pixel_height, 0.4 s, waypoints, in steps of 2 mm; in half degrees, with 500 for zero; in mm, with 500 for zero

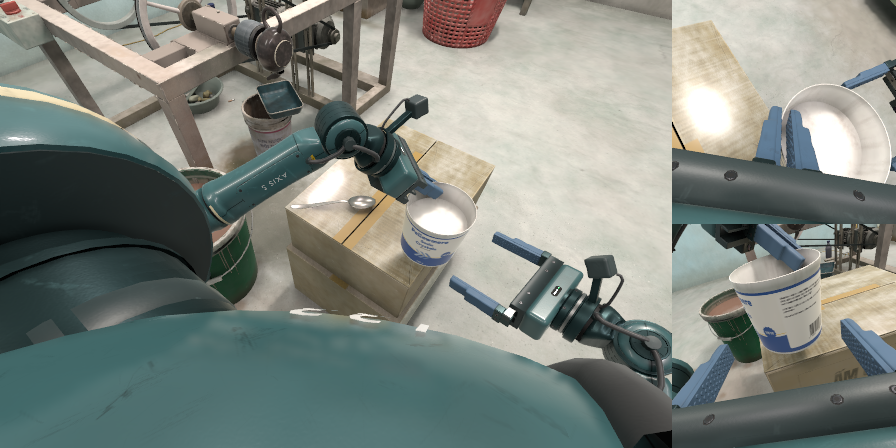R 228 456 270, -66 21 72, 74 0 67, 110. L 164 416 390, 76 64 9, 17 -5 -98, 7. Camera 962, 0 80 60, 100 0 0

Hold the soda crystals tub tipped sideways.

R479260253 L432187273500500500493
